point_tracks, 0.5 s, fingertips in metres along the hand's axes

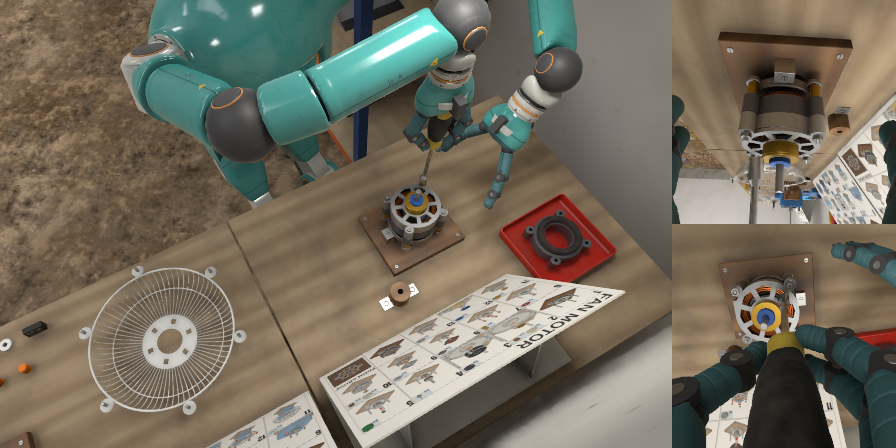R 162 -140 819, 4 47 88, 91 -39 17, 15, tips 0 -17 145, 12 15 145, -12 16 146. L 249 -99 946, -48 64 60, 49 76 -43, 126, tips 0 75 146, 12 -74 147, -12 -74 147. Base. Camera 930, -3 -47 -88
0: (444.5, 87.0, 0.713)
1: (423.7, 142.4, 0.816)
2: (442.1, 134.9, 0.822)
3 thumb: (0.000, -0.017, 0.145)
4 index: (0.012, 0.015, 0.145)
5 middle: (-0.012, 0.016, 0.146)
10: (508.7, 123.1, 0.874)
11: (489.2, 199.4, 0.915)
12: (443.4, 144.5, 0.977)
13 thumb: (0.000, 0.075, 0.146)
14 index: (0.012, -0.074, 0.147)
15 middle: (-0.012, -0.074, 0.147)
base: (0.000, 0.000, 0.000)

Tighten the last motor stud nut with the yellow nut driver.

0: (419.8, 88.2, 0.716)
1: (411.8, 144.5, 0.817)
2: (411.2, 134.6, 0.827)
3 thumb: (0.000, 0.005, 0.135)
4 index: (0.012, -0.003, 0.137)
5 middle: (-0.012, -0.002, 0.138)
10: (508.7, 123.2, 0.874)
11: (489.2, 199.4, 0.915)
12: (443.4, 144.5, 0.977)
13 thumb: (0.000, 0.076, 0.146)
14 index: (0.012, -0.073, 0.146)
15 middle: (-0.012, -0.073, 0.147)
